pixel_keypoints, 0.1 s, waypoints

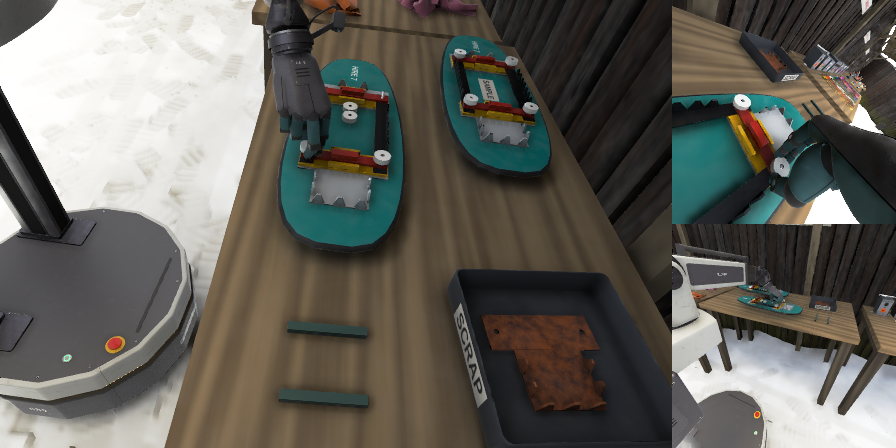R -43 -129 684, -10 66 74, 35 72 -60, 19, tips 16 30 122, 24 64 123, 7 66 123, -8 28 65, -17 31 57. Base. Camera 1338, 10 -67 -73

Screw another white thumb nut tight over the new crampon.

R478276499474372494472386503t501514495i499491498m500492497r500500499l500500501 B500500500
